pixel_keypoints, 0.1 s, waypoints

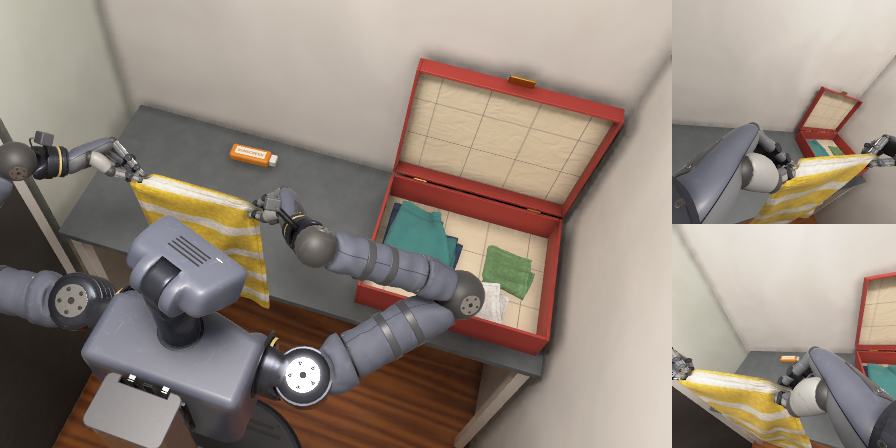R -160 -27 1248, -77 13 63, 31 -79 54, 0, tips 14 39 125, 21 51 126, 5 51 125, -12 47 122, -27 49 109. L -400 -100 1277, 79 53 32, -30 78 -54, 0, tips 17 -40 125, 21 -49 125, 2 -47 125, -13 -47 121, -28 -49 109. Base. Camera 1484, 7 -55 -83

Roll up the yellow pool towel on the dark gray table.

R464465500t505535482i498480490m500491495l500500500 L249375500t502467483i497520491m503509495l500499500 B500500500
